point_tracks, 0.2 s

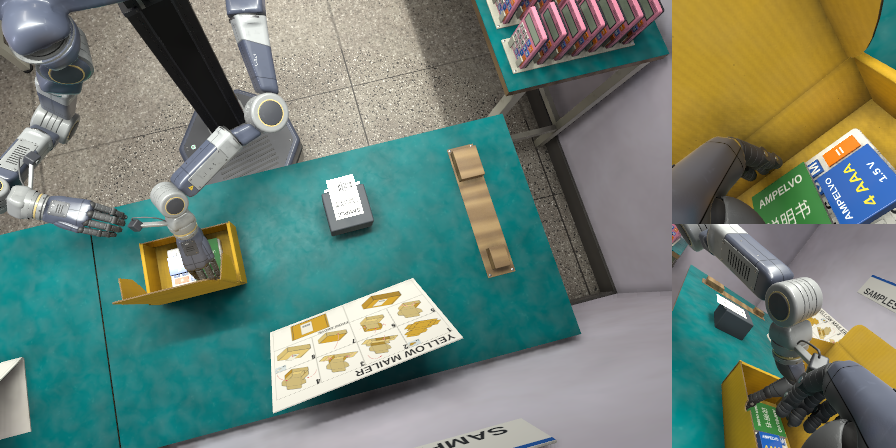R -550 -16 1016, 43 25 87, 89 8 -46, 45, tips 15 17 125, 21 77 125, 4 77 125, -12 78 122, -27 80 110. L -364 97 1115, 0 19 98, -24 -95 19, 96, tips 15 16 121, 21 -107 123, 4 -111 123, -13 -111 119, -29 -109 100. Base. Camera 1937, 0 -19 -98
0: (63.2, 202.5, 0.911)
1: (103.6, 215.7, 1.031)
2: (120.5, 217.6, 1.001)
3: (0.015, 0.017, 0.125)
4: (0.021, 0.077, 0.125)
5: (0.004, 0.077, 0.125)
6: (-0.012, 0.078, 0.122)
7: (-0.027, 0.080, 0.110)
10: (184.6, 253.4, 0.997)
11: (196.7, 238.2, 1.125)
12: (204.6, 279.7, 1.104)
13: (0.015, 0.016, 0.121)
14: (0.021, -0.107, 0.123)
15: (0.004, -0.111, 0.123)
16: (-0.013, -0.111, 0.119)
17: (-0.029, -0.109, 0.100)
base: (0.000, 0.000, 0.000)

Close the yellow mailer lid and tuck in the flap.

0: (63.2, 202.5, 0.911)
1: (103.5, 215.7, 1.031)
2: (120.5, 217.6, 1.001)
3: (0.015, 0.017, 0.124)
4: (0.021, 0.078, 0.125)
10: (179.0, 251.0, 0.963)
11: (192.2, 235.5, 1.091)
12: (200.2, 278.3, 1.070)
13: (0.015, 0.017, 0.121)
14: (0.021, -0.112, 0.121)
16: (-0.013, -0.111, 0.120)
17: (-0.029, -0.109, 0.099)
